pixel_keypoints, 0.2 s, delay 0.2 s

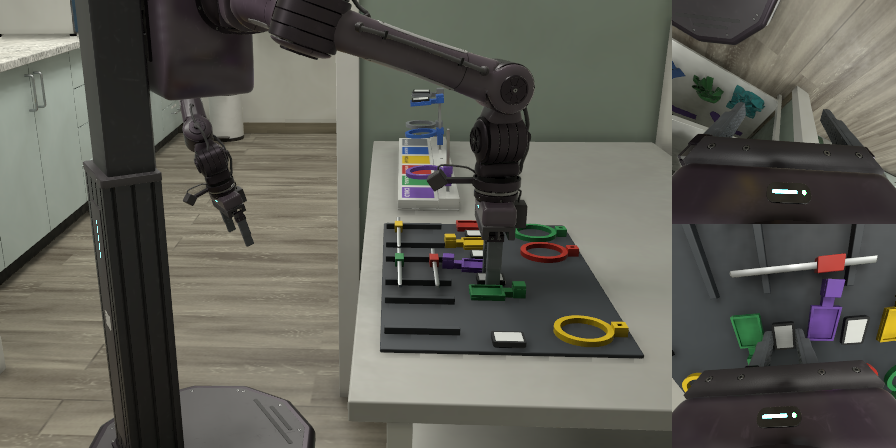R 235 73 1185, 1 94 33, 7 -33 94, 30. L -243 24 1963, 27 85 45, -48 -29 83, 110. Base. Camera 1305, -1 -94 -33

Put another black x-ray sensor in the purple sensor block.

R657444498654566499651549496 L387451500394502500413524500 B500500500
